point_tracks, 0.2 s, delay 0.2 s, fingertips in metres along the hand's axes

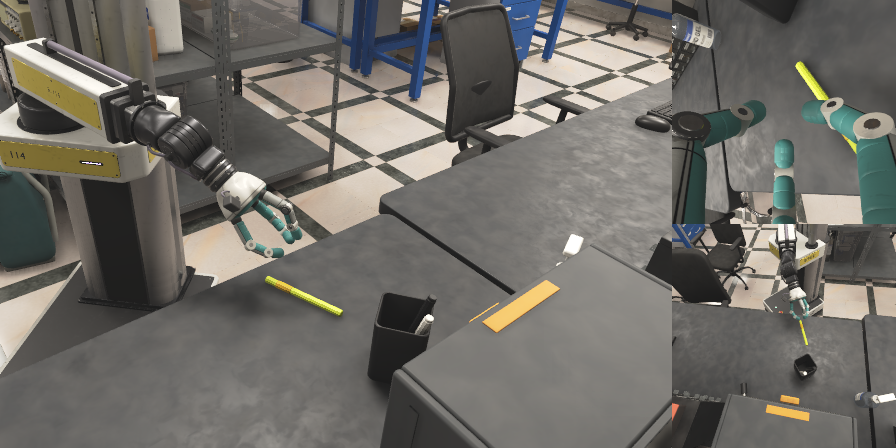R -89 29 1032, 70 70 15, -62 49 61, 35, tips 0 -25 146, 22 13 146, -22 13 147. Camera 746, 6 -82 -58
0: (237.3, 192.4, 1.014)
1: (294.4, 231.9, 1.015)
2: (277.1, 246.4, 1.049)
3 thumb: (0.000, -0.025, 0.146)
4 index: (0.022, 0.013, 0.146)
5 middle: (-0.022, 0.013, 0.147)

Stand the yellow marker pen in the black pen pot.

0: (238.2, 214.6, 1.042)
1: (293.9, 253.0, 1.042)
2: (276.9, 266.6, 1.076)
3 thumb: (0.000, -0.026, 0.146)
4 index: (0.023, 0.012, 0.146)
